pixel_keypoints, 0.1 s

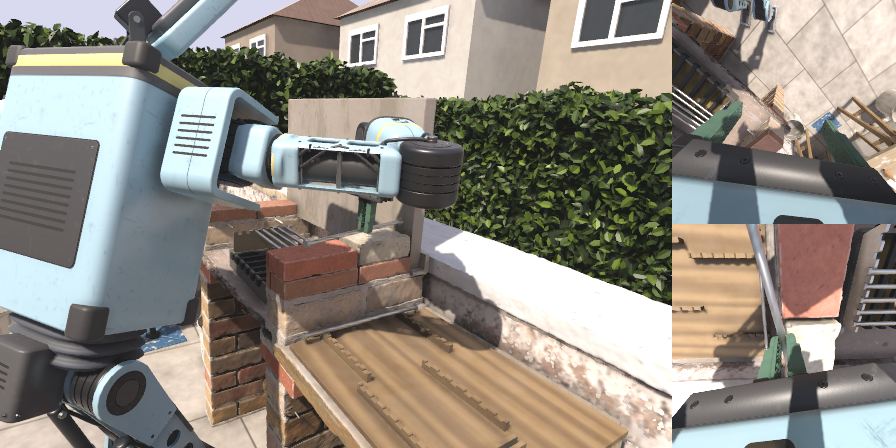R 70 7 971, -8 95 29, -69 -26 67, 9. L -568 -241 1198, -5 96 26, -91 -15 38, 110. Base. Camera 506, 5 -96 -26

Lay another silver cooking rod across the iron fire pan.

R518422553518493556511490547 L305313500 B500500500
